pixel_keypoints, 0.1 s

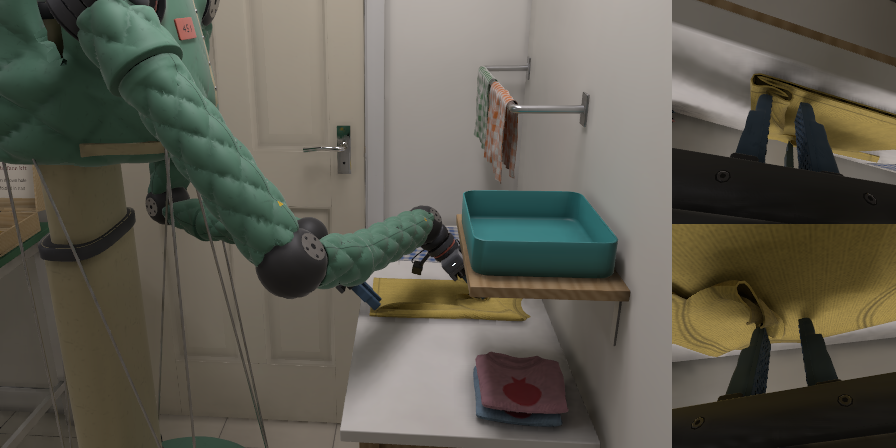R 337 153 1518, 67 73 12, 11 -27 96, 26. L 87 173 1477, 71 70 11, 11 -26 96, 22. Base. Camera 1477, -2 -94 -34

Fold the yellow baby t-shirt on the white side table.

R610539503644600506642589505 L500558501538606504537617504 B500500500
